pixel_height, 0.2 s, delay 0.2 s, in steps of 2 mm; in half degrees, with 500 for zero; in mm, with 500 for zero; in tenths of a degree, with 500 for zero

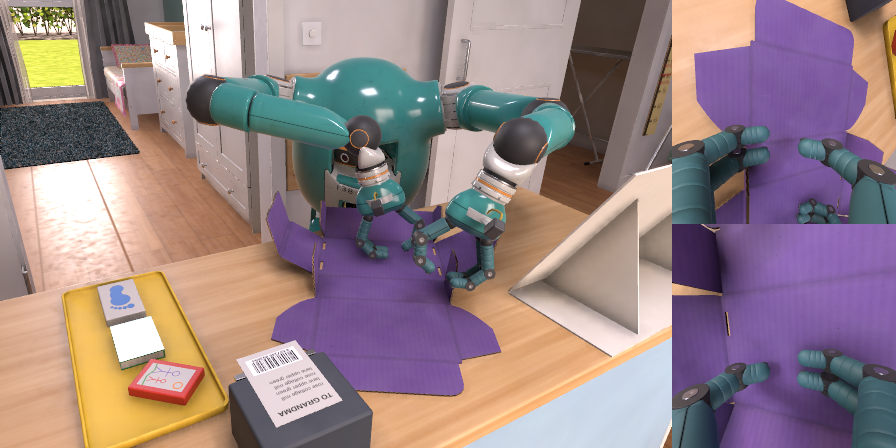R 129 458 851, 33 93 -15, -94 33 3, 26, tips 0 -22 129, 12 21 131, -12 20 131. L 171 403 672, -42 90 -14, -91 -42 5, 27, tips 0 22 129, 12 -22 131, -12 -21 130. Base. Camera 1269, 1 42 91, 100 -3 0

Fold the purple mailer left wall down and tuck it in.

R395261396500500497505t500500500i500500501m500511508 L436271432500500500501t500500500i500499500m500500500 B500500500
